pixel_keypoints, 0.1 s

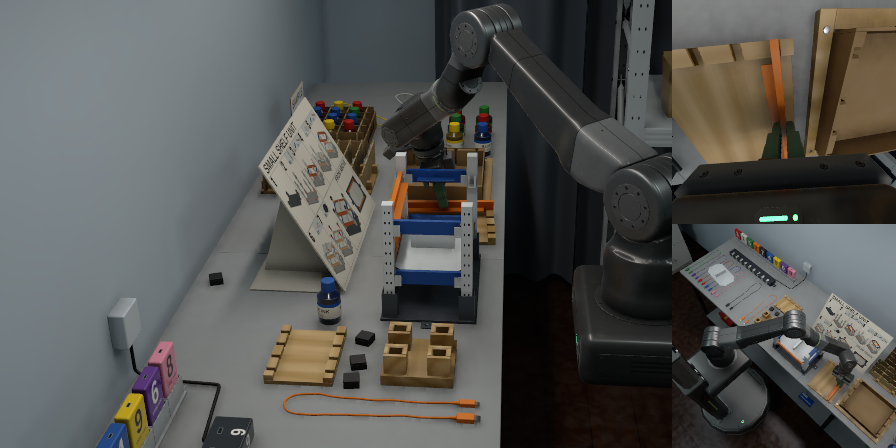R 238 -52 2208, 28 81 52, 10 -57 82, 7. Base. Camera 936, -5 -91 -42

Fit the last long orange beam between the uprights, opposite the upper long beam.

R593378494605450496605443493 B500500500
